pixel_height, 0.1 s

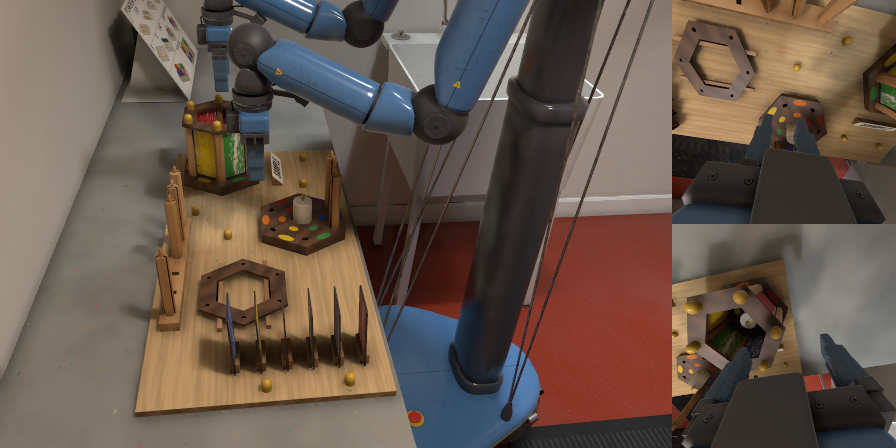R -233 511 1277, 0 100 0, -13 0 99, 94. L -121 547 941, 0 100 0, -13 0 99, 32. Base. Camera 726, 3 58 82, 100 -4 0

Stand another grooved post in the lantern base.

R221076215 L221168180500500501500 B500500500
